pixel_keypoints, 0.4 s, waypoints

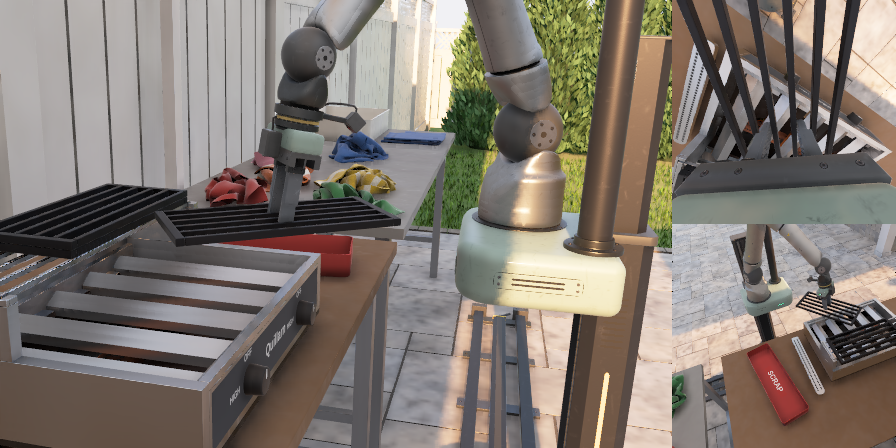R -80 -19 1016, -19 96 19, 41 25 -88, 36. Camera 441, 3 -97 -26

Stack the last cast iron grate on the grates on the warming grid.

R408318492387439478405447495
